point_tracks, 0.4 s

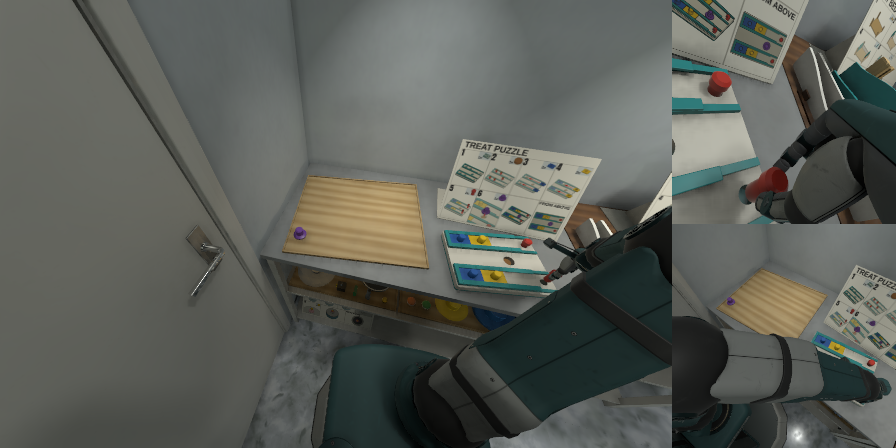R 648 144 655, 0 65 76, 86 -39 34, 12, tips 15 27 124, 15 63 126, 6 45 64. Base. Camera 678, 0 -65 -76
0: (592.7, 249.3, 0.563)
1: (553.7, 274.7, 0.649)
2: (559.5, 269.6, 0.660)
3: (0.015, 0.027, 0.124)
4: (0.015, 0.063, 0.126)
5: (0.006, 0.045, 0.064)
base: (0.000, 0.000, 0.000)

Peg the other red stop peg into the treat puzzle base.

0: (591.6, 250.0, 0.567)
1: (554.3, 274.3, 0.655)
2: (557.9, 271.1, 0.662)
3: (0.016, 0.034, 0.123)
4: (0.017, 0.055, 0.124)
